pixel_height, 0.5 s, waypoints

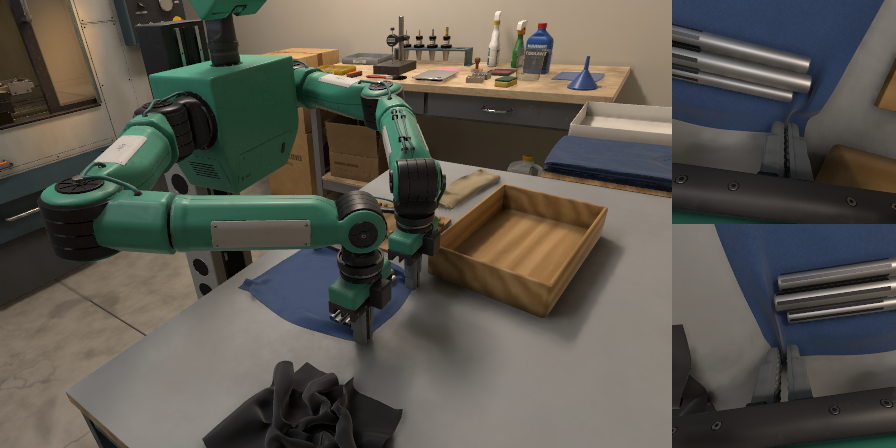R 14 501 542, 0 100 0, 58 1 82, 7. L 115 501 679, 0 100 0, 57 0 82, 2. Base. Camera 514, -3 48 88, 100 6 0

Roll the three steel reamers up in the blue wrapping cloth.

R363333009500500500493 L411282010500500500501 B500500500
